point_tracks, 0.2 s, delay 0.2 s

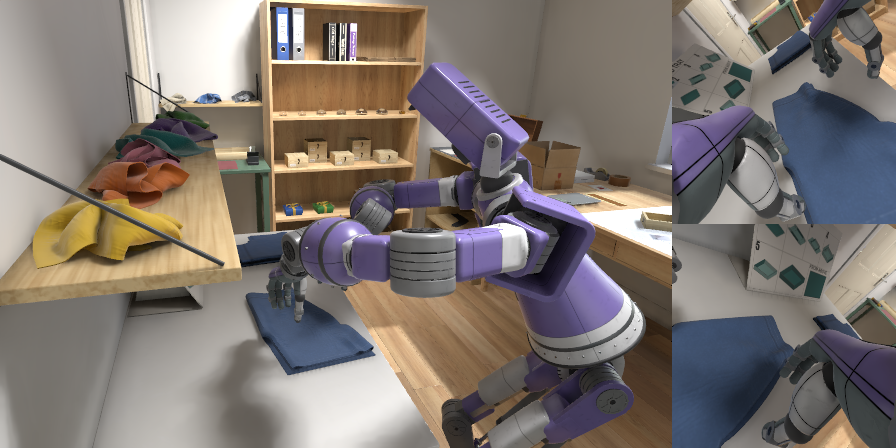R -9 149 1235, -1 94 34, -81 -21 55, 58, tips 15 10 124, 21 83 125, 4 83 125, -13 84 121. L -100 190 1071, -2 94 33, 47 30 -83, 52, tips 15 -13 124, 21 -81 125, 4 -81 126, -12 -81 121. Base. Camera 1460, 2 -94 -33
0: (332.0, 237.5, 1.195)
1: (343.9, 285.0, 1.214)
2: (319.7, 276.8, 1.257)
3: (0.015, 0.010, 0.124)
4: (0.021, 0.083, 0.125)
5: (0.004, 0.083, 0.125)
6: (-0.013, 0.084, 0.121)
10: (289.8, 258.9, 1.031)
11: (297.1, 315.6, 1.041)
12: (284.3, 301.0, 1.101)
13: (0.015, -0.013, 0.124)
14: (0.021, -0.081, 0.125)
15: (0.004, -0.081, 0.126)
16: (-0.012, -0.081, 0.121)
base: (0.000, 0.000, 0.000)

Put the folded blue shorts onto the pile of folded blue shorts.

0: (329.5, 248.4, 1.180)
1: (340.1, 297.2, 1.195)
2: (318.0, 286.9, 1.245)
5: (0.004, 0.084, 0.125)
10: (282.3, 263.7, 1.072)
11: (286.9, 319.3, 1.078)
12: (280.1, 302.9, 1.147)
13: (0.015, -0.010, 0.124)
14: (0.021, -0.083, 0.125)
15: (0.004, -0.083, 0.126)
16: (-0.012, -0.083, 0.121)
